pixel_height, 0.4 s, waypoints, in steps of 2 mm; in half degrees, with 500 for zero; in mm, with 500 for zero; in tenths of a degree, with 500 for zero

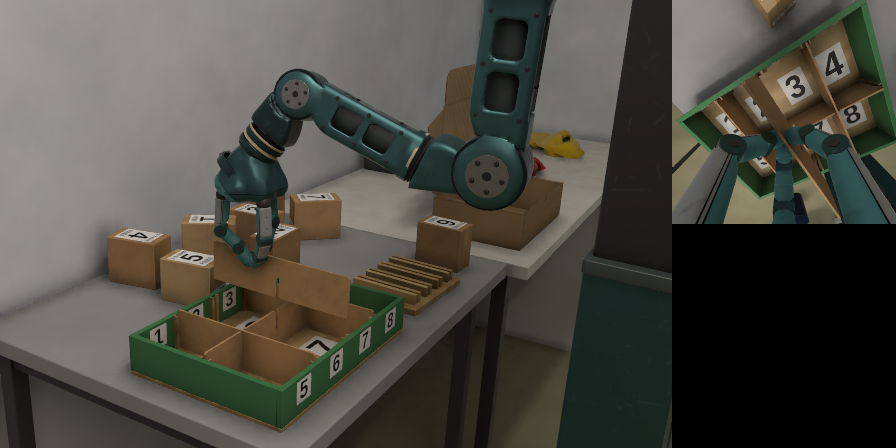R -103 395 1005, 2 100 1, 100 -2 -2, 0, tips 0 -6 150, 9 5 151, -6 3 150. Base. Camera 1333, 1 32 95, 100 -4 0

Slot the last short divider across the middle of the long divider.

R251306430501500499528t500521485i470483474m528484475
